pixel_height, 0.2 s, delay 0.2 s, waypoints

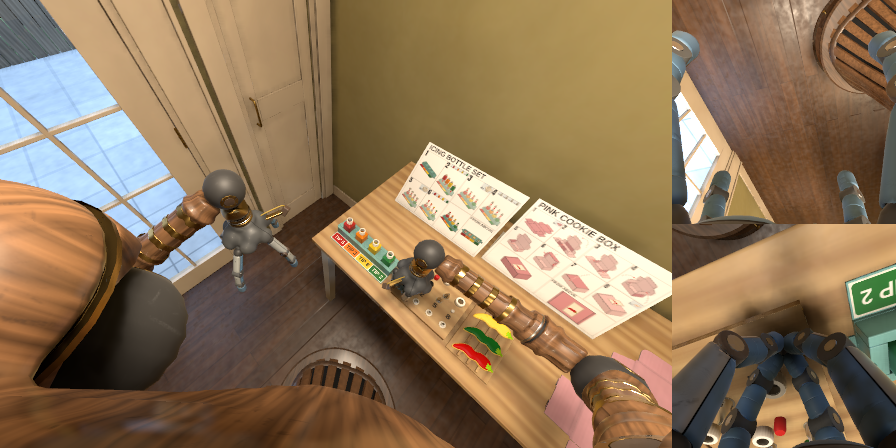R 257 895 313, 0 100 1, 38 -1 93, 6, tips 0 -13 180, 12 0 180, 0 12 181, -15 0 179. L -229 666 343, 0 100 -1, 96 0 -29, 195, tips 0 110 179, 110 0 179, 0 -110 179, -110 0 179. Base. Camera 934, 0 83 56, 100 0 0

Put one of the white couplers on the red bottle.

R405279092500500500494t500508496i489500494m500488494r508500496 L259252268500500500500 B500500500
